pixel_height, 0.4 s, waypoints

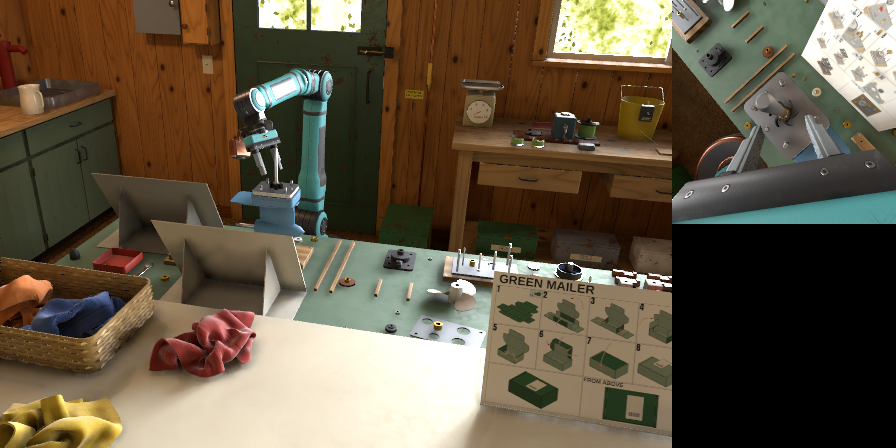R -201 649 1859, 32 90 -30, -68 0 -73, 58. Base. Camera 967, 1 41 91, 100 -2 0

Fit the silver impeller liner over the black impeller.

R266165325500500500500 B500500500
